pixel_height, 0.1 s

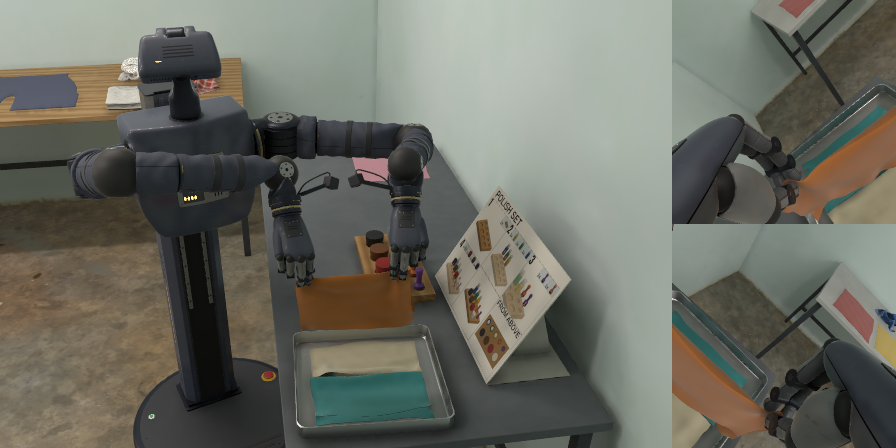R -75 804 1149, 0 100 0, 28 0 -96, 0, tips 17 34 123, 24 46 124, 6 44 124, -10 43 56, -22 42 51. L 118 802 1176, 0 100 1, 1 -1 100, 0, tips 15 -41 122, 24 -53 124, 7 -53 124, -10 -43 56, -22 -42 51. Base. Camera 1070, -1 50 86, 100 1 0

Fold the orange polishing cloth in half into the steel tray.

R304283262500500500500t500517494i496493496m499494496r500500500l500500500 L398274263500501500500t502486494i497507497m499506497r500500500l500500500 B500500500
